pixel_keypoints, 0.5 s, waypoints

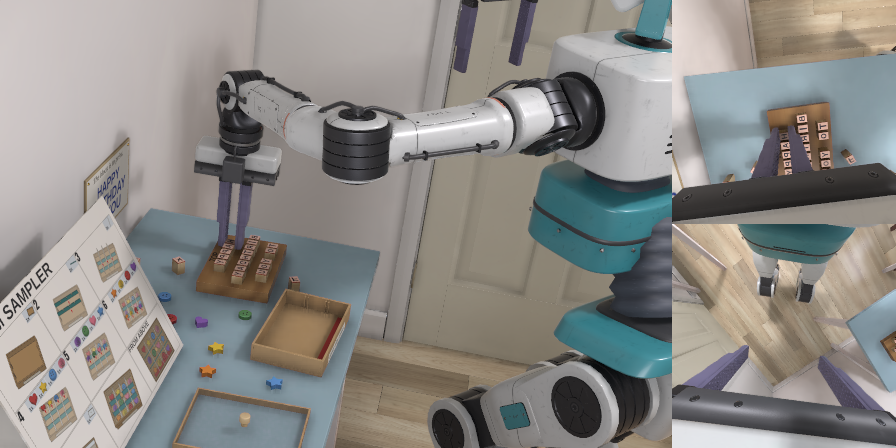R 277 -295 1803, -12 88 45, -80 18 -57, 128. L -172 24 1635, -13 88 46, 98 17 -6, 16. Base. Camera 817, 12 -88 -45

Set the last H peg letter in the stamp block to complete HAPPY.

R663159500678251500620262500 L401431503402530503390528502 B500500500
